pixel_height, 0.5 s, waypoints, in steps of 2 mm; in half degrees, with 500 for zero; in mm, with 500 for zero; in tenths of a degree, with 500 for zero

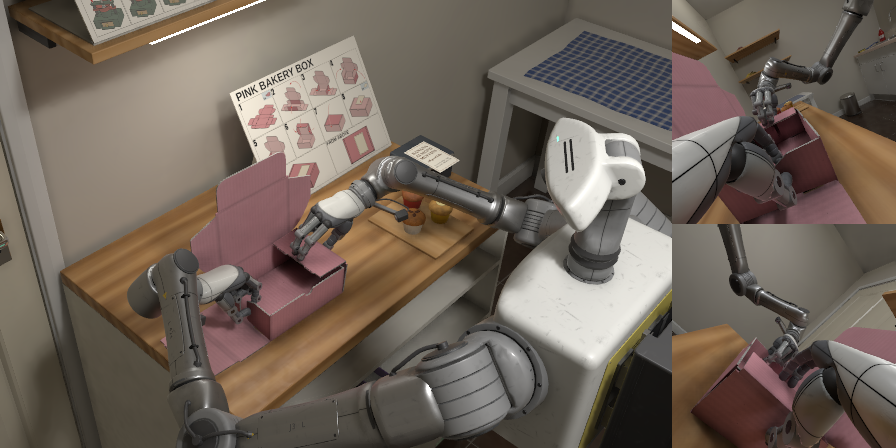R -15 1108 1289, -51 83 -22, -59 -53 -61, 63, tips 12 12 134, 26 92 135, 7 90 135, -11 43 69. L -133 1140 1148, 39 90 17, -59 39 -71, 0, tips 19 -44 122, 19 -61 124, 7 -48 68, -11 -47 60. Base. Camera 2040, 2 62 78, 100 -3 0

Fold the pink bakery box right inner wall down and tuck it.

R311256462508500492477t500509500i500491500m500496500r500501498 L249310449500500499501t503491497i502511495m500500500r500501501 B500500500
